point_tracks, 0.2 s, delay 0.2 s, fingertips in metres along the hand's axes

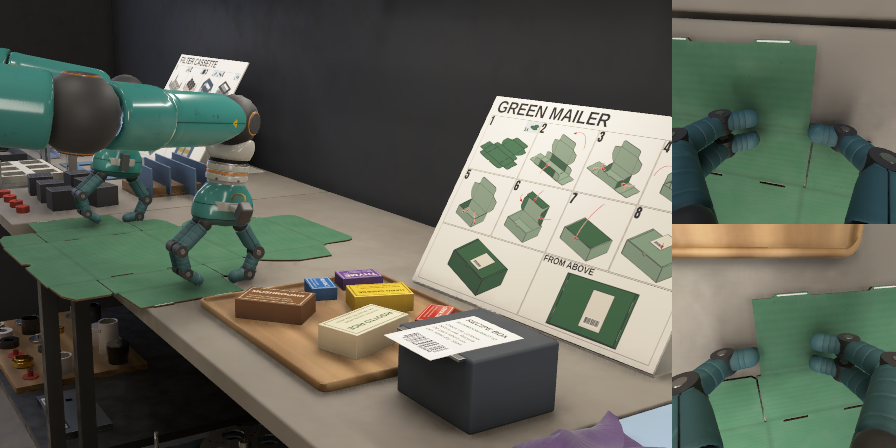R -175 85 1302, -14 98 14, -83 -3 -55, 45, tips 0 -31 129, 12 31 131, -12 31 131. L -412 -2 1662, -15 98 14, 83 5 55, 43, tips 0 30 129, 12 -30 131, -12 -30 131. Base. Camera 385, 1 -97 -23
0: (222.8, 199.8, 1.285)
1: (233.0, 282.2, 1.320)
2: (192.1, 282.3, 1.285)
3 thumb: (0.000, -0.031, 0.129)
4 index: (0.012, 0.031, 0.131)
5 middle: (-0.012, 0.031, 0.131)
10: (117.1, 156.9, 1.645)
11: (126.2, 222.7, 1.680)
12: (92.6, 221.1, 1.645)
13 thumb: (0.000, 0.030, 0.129)
14 index: (0.012, -0.030, 0.131)
15 middle: (-0.012, -0.030, 0.131)
base: (0.000, 0.000, 0.000)

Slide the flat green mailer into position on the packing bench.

0: (218.4, 202.0, 1.278)
1: (229.1, 284.9, 1.313)
2: (187.3, 285.0, 1.277)
3 thumb: (0.000, -0.032, 0.130)
10: (113.2, 158.3, 1.638)
11: (123.3, 224.3, 1.674)
12: (87.7, 222.7, 1.637)
13 thumb: (0.000, 0.033, 0.130)
14 index: (0.012, -0.030, 0.130)
15 middle: (-0.012, -0.030, 0.130)
